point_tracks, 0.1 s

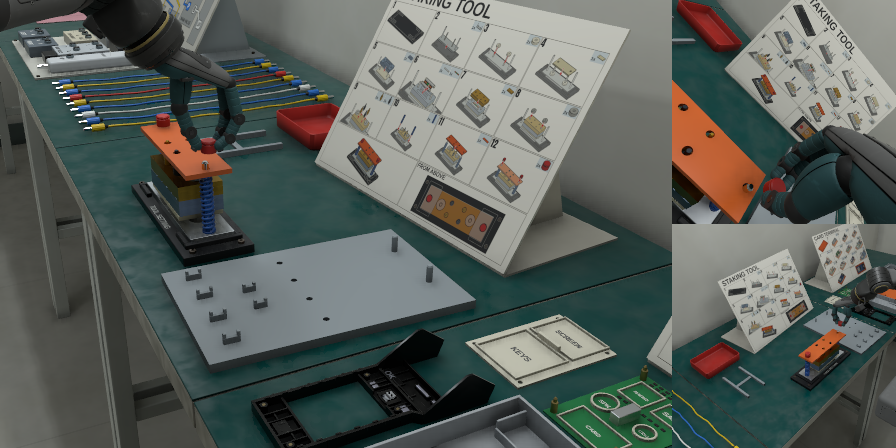R -146 -95 894, -1 91 42, 90 -18 41, 11, tips 13 28 104, 17 52 105, 3 51 105. Base. Camera 434, 1 -91 -42
0: (199.3, 31.6, 0.844)
1: (192.7, 140.7, 0.888)
2: (219.0, 137.1, 0.901)
3: (0.013, 0.028, 0.104)
4: (0.017, 0.052, 0.105)
5: (0.003, 0.051, 0.105)
base: (0.000, 0.000, 0.000)

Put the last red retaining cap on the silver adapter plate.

0: (196.1, 37.9, 0.859)
1: (194.4, 144.2, 0.906)
2: (211.1, 141.8, 0.914)
3: (0.013, 0.035, 0.102)
4: (0.017, 0.048, 0.104)
5: (0.004, 0.046, 0.104)
